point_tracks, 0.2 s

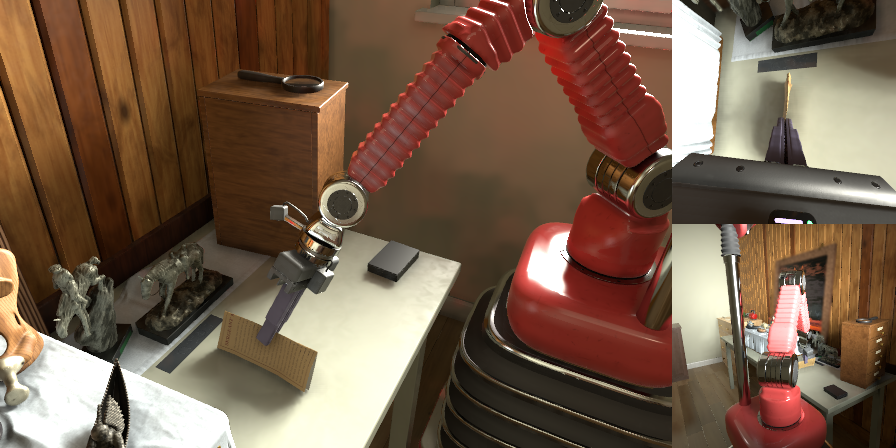R -116 188 868, -47 83 29, 46 -6 89, 2. Camera 1416, 2 -85 -53
0: (298.4, 277.2, 0.833)
1: (262.8, 335.5, 0.859)
2: (270.2, 332.3, 0.878)

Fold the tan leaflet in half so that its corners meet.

0: (301.4, 277.3, 0.838)
1: (265.0, 335.7, 0.861)
2: (271.6, 333.1, 0.879)
